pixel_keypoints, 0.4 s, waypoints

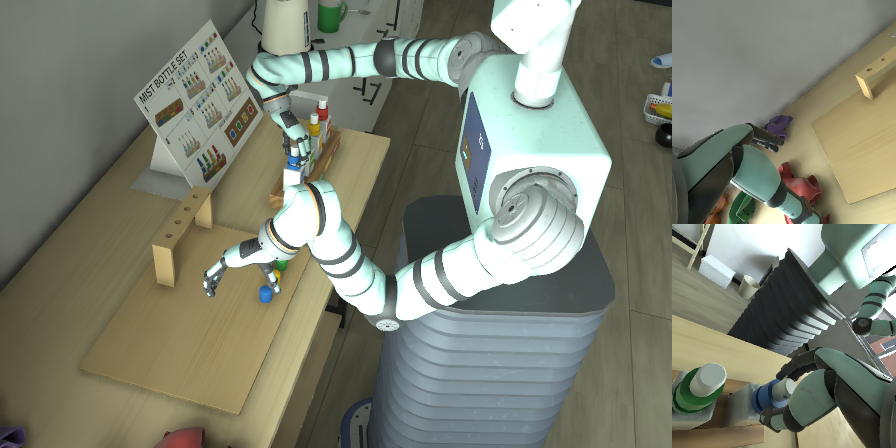R -97 -158 1672, -7 75 66, 63 55 -55, 38, tips 13 14 105, 20 65 105, 6 64 105. L -143 100 1119, -7 75 66, 100 4 6, 81, tips 13 10 103, 18 -89 104, 3 -89 105. Base. Camera 1926, 7 -75 -66

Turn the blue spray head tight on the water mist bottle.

R460333500451390498464405501t500506500i500495500m500495500 L408508500441594500377591500 B500499500
